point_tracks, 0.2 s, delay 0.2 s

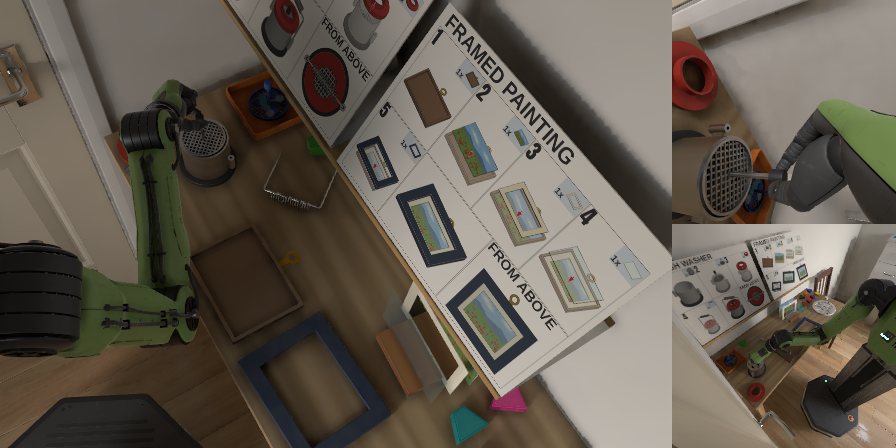R -254 -197 1330, 50 10 86, -48 -79 37, 4, tips 15 33 124, 16 58 125, 6 45 63, -10 43 56. Base. Camera 1257, 6 -46 -88
0: (149.8, 100.2, 1.227)
1: (199.6, 120.7, 1.326)
2: (194.3, 111.2, 1.335)
3: (0.015, 0.033, 0.124)
4: (0.016, 0.058, 0.125)
5: (0.006, 0.045, 0.063)
6: (-0.010, 0.043, 0.056)
base: (0.000, 0.000, 0.000)

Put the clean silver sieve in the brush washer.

0: (150.9, 103.6, 1.236)
1: (200.0, 123.1, 1.336)
2: (195.5, 115.2, 1.343)
3: (0.016, 0.044, 0.121)
4: (0.017, 0.048, 0.122)
